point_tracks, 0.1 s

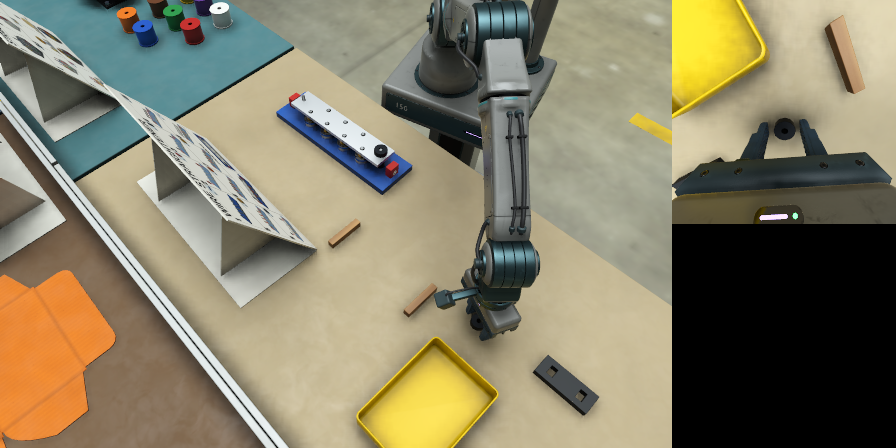R 262 178 908, 6 54 84, -31 -79 53, 44. Base. Camera 883, -4 -55 -83
0: (492.0, 292.5, 0.808)
1: (486.5, 336.3, 0.891)
2: (470.2, 305.1, 0.925)
base: (0.000, 0.000, 0.000)

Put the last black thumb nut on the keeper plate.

0: (491.9, 292.8, 0.809)
1: (481.3, 326.6, 0.903)
2: (475.1, 315.0, 0.916)
